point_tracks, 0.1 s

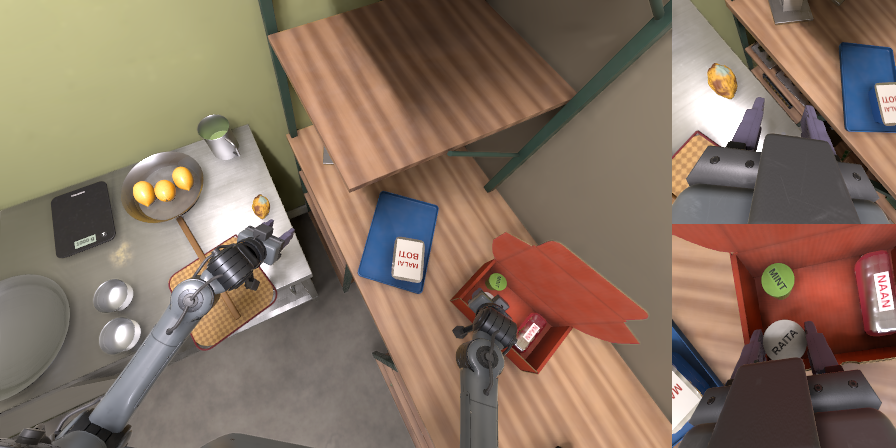R 432 221 815, 41 -4 91, 67 69 -27, 53. L -147 16 743, 29 -34 89, 91 38 -15, 50. Base. Camera 929, 0 -36 -93
0: (489.6, 313.8, 0.705)
1: (475.6, 290.5, 0.825)
2: (496.2, 309.8, 0.805)
10: (254.0, 248.4, 0.636)
11: (290.8, 234.1, 0.738)
12: (267.1, 223.9, 0.748)
base: (0.000, 0.000, 0.000)

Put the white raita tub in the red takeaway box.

0: (483.8, 314.6, 0.733)
1: (471.4, 292.1, 0.852)
2: (490.6, 310.2, 0.833)
10: (254.0, 248.3, 0.636)
11: (290.8, 234.1, 0.738)
12: (267.1, 223.8, 0.748)
